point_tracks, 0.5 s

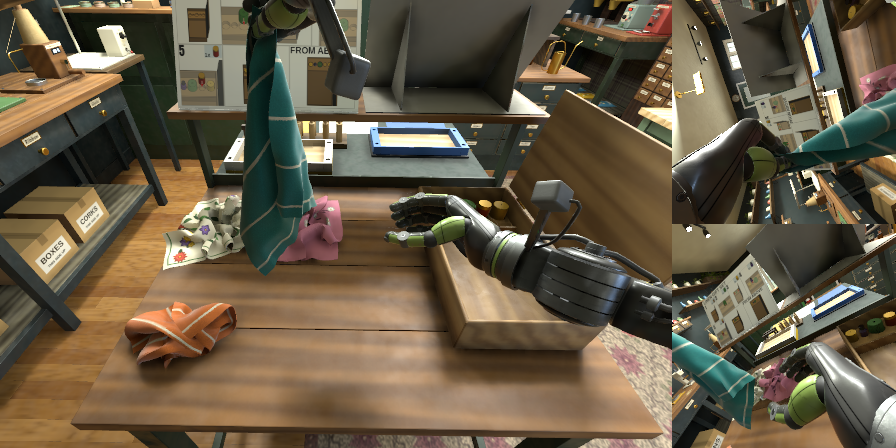R 90 -2 459, -92 6 39, 27 -63 73, 46, tips 15 16 124, 21 77 125, 4 77 125, -12 77 122, -27 79 110. L -86 -221 356, -70 -1 72, -63 50 -60, 0, tips 13 -49 124, 22 -55 127, 1 -50 127, -13 -47 122, -28 -49 109. Base. Head 0 40. Camera 538, 1 -76 -65
0: (485.8, 215.8, 0.412)
1: (393.1, 236.4, 0.435)
2: (398.5, 208.6, 0.483)
3: (0.015, 0.016, 0.124)
4: (0.021, 0.077, 0.125)
5: (0.004, 0.077, 0.125)
6: (-0.012, 0.077, 0.122)
7: (-0.027, 0.079, 0.110)
10: (332.2, -29.4, 0.270)
11: (253.0, 31.5, 0.350)
12: (266.5, 29.3, 0.362)
13: (0.013, -0.049, 0.124)
14: (0.022, -0.055, 0.127)
15: (0.001, -0.050, 0.127)
16: (-0.013, -0.047, 0.122)
17: (-0.028, -0.049, 0.109)
base: (0.000, 0.000, 0.000)
head: (-0.001, 0.699)

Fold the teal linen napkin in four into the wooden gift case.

0: (485.8, 215.8, 0.412)
1: (393.0, 236.4, 0.435)
2: (398.5, 208.5, 0.483)
4: (0.021, 0.078, 0.125)
7: (-0.027, 0.079, 0.109)
10: (328.7, -30.3, 0.266)
11: (252.7, 31.3, 0.349)
12: (266.7, 29.3, 0.361)
13: (0.019, -0.076, 0.110)
14: (0.019, -0.032, 0.117)
15: (0.005, -0.039, 0.120)
